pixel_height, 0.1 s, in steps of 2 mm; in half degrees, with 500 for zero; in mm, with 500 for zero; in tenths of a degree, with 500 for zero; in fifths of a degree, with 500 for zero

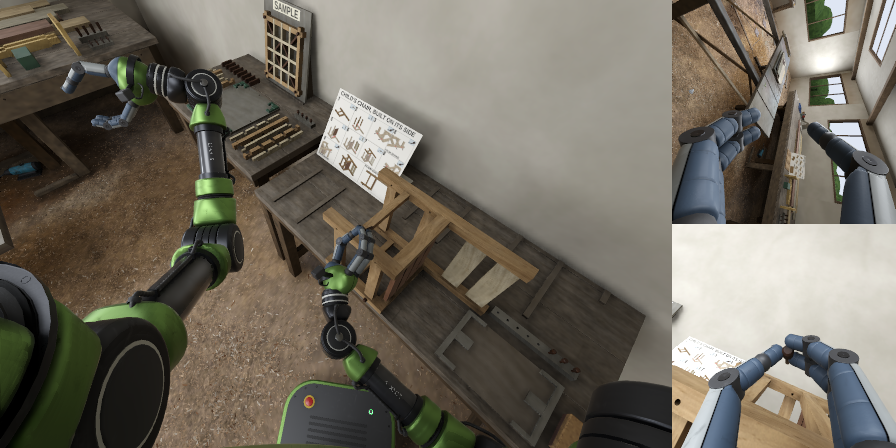R 55 539 350, 42 -52 74, 61 -45 -66, 2, tips 0 -9 145, 12 10 146, -12 12 147. L -517 338 537, -92 27 -28, -32 -93 17, 51, tips 0 35 145, 12 -34 146, -12 -34 147. Base. Head 8 55. Camera 1700, 0 82 57, 100 0 0

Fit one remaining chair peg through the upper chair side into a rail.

R336241563498487485498t500508497i500495498m500491496 L086103681500500500501t500500500i500500500m500500500 B500500500
